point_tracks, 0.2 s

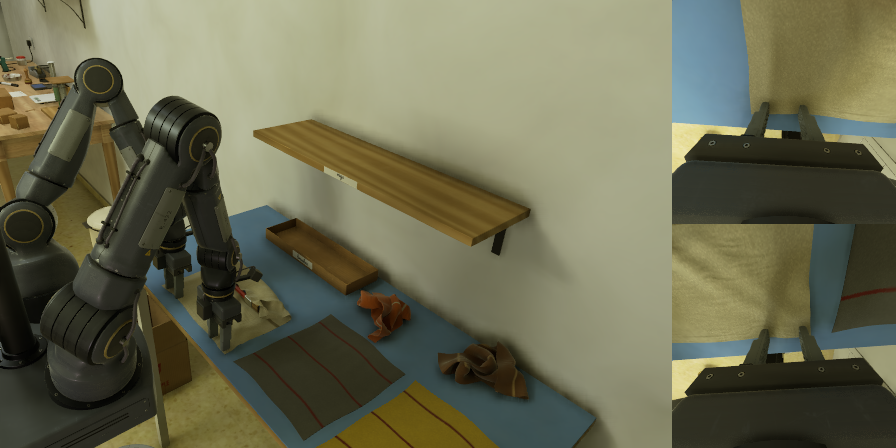R -262 257 1108, -10 89 44, 66 39 -64, 42. L -412 164 1259, -10 89 44, 66 39 -64, 42. Base. Camera 784, 6 -88 -48
0: (217.8, 293.1, 1.055)
1: (211.1, 330.0, 1.128)
2: (225.2, 345.1, 1.088)
10: (171.1, 246.6, 1.206)
11: (178.8, 293.3, 1.239)
12: (168.0, 281.8, 1.279)
base: (0.000, 0.000, 0.000)

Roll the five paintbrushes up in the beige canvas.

0: (215.8, 295.1, 1.053)
1: (212.1, 332.3, 1.126)
2: (223.9, 345.0, 1.093)
10: (168.8, 248.6, 1.204)
11: (177.6, 293.8, 1.244)
12: (168.5, 284.1, 1.277)
